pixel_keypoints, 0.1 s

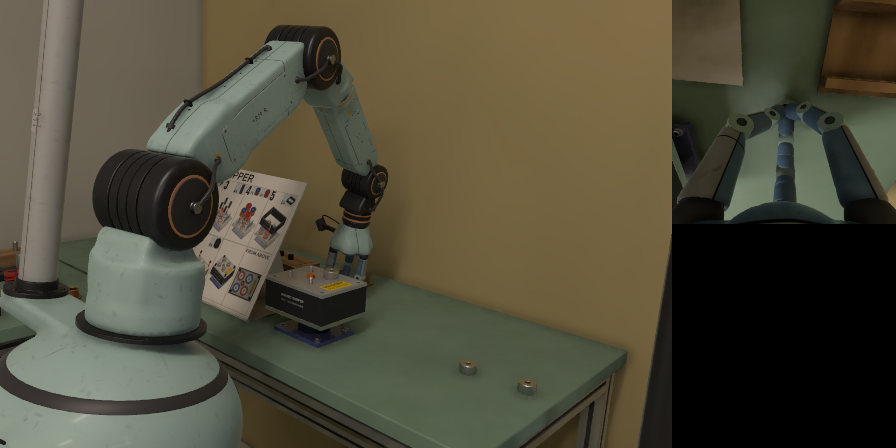R 14 138 1425, -18 93 33, 92 4 39, 0, tips 0 -5 147, 8 4 147, -4 5 146. Base. Camera 472, 5 -98 -22

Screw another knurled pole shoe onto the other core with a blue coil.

R515508498497584495514584500t500481500i513508499m483506500 B500500500
